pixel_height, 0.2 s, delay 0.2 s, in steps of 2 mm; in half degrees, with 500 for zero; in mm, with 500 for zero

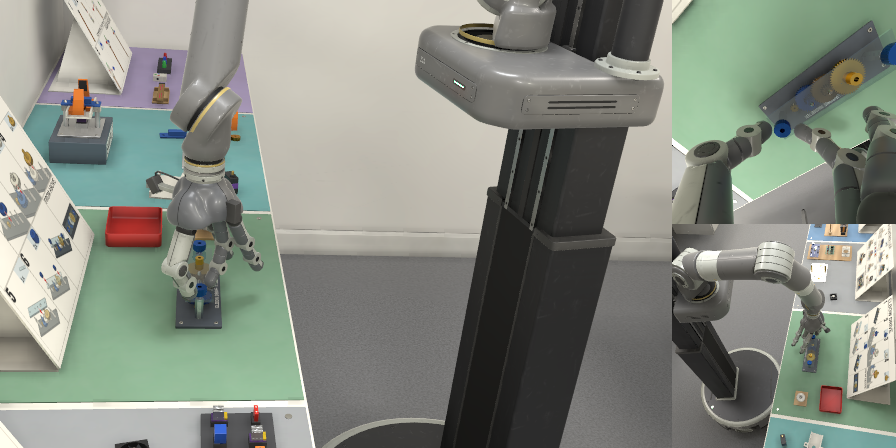R -145 667 1165, 0 100 0, 52 0 85, 27, tips 0 -27 175, 30 103 172, 0 23 178, -30 105 172. Camera 1502, 4 43 90, 100 -10 0

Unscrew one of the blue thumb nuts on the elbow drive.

R199278418500570500501t500501501i500520485m500501500r500515490
